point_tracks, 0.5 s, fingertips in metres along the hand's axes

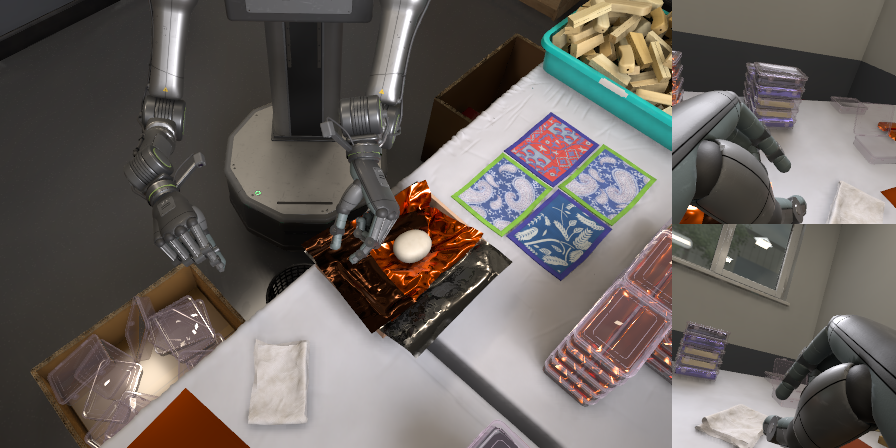R -225 72 1098, 57 79 22, 14 17 -98, 8, tips 18 37 148, 19 74 149, 7 52 88, -12 48 78, -25 46 71. L 19 44 1040, -46 86 21, -72 -50 49, 14, tips 18 -33 148, 18 -79 149, 8 -51 88, -12 -48 78, -25 -47 71. Camera 1842, 2 -55 -84
0: (177.9, 210.3, 1.072)
1: (217.7, 258.9, 1.112)
2: (216.8, 262.4, 1.084)
3 thumb: (0.018, 0.037, 0.148)
4 index: (0.019, 0.074, 0.149)
5 middle: (0.007, 0.052, 0.088)
6 ring: (-0.012, 0.048, 0.078)
7 little: (-0.025, 0.046, 0.071)
10: (377.0, 189.1, 1.015)
11: (338.8, 242.5, 1.048)
12: (352.6, 252.4, 1.031)
13 thumb: (0.018, -0.033, 0.148)
14 index: (0.018, -0.079, 0.149)
15 middle: (0.008, -0.051, 0.088)
16 ring: (-0.012, -0.048, 0.078)
17 little: (-0.025, -0.047, 0.071)

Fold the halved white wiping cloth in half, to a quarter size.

done
